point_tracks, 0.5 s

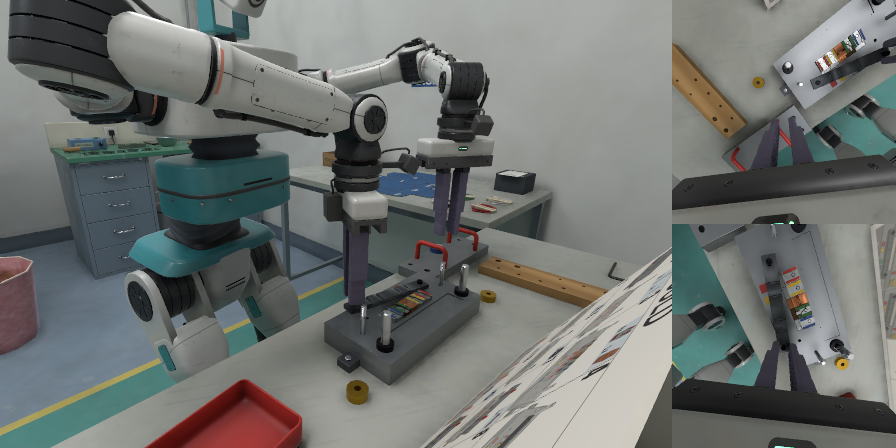R 28 105 558, 0 95 32, 23 31 -92, 17. L 210 7 686, 0 95 32, -96 8 -26, 18. Base. Camera 344, 1 -95 -32
0: (354.8, 217.3, 0.520)
1: (349.8, 285.2, 0.575)
2: (356.5, 297.0, 0.541)
10: (452.2, 163.8, 0.647)
11: (436.6, 227.5, 0.681)
12: (453.9, 225.8, 0.691)
base: (0.000, 0.000, 0.000)

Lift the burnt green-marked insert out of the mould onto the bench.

0: (357.8, 211.6, 0.504)
1: (367.6, 273.6, 0.577)
2: (357.1, 293.7, 0.530)
10: (452.1, 163.6, 0.647)
11: (436.5, 227.3, 0.681)
12: (453.9, 225.7, 0.691)
